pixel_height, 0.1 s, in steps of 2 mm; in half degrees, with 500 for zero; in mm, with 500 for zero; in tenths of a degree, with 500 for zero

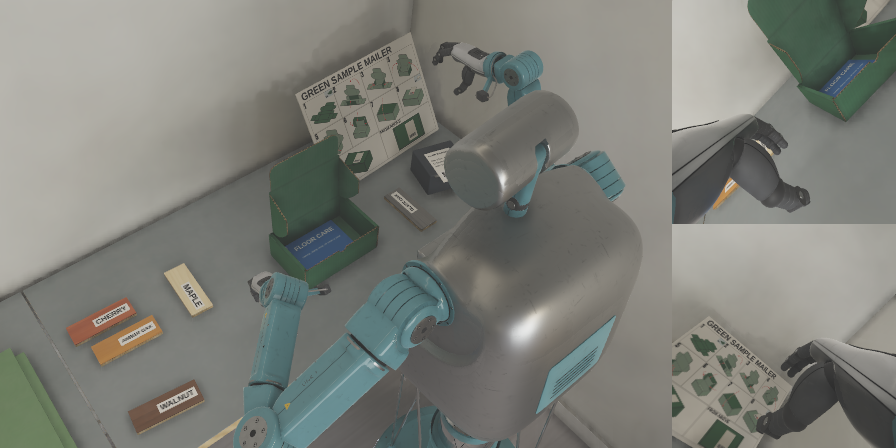R 278 1001 1346, -31 87 39, -53 -50 68, 72, tips 15 4 124, 21 90 125, 4 90 126. L -129 1245 841, -1 100 1, 55 2 -84, 65, tips 15 -7 124, 21 -86 125, 4 -87 125. Base. Camera 2181, 1 75 66, 100 -1 0

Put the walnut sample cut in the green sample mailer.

R447074590500500500500t500500500i500500500m500500500 L260321467499504499499t500500500i500500500m501500500 B500500500
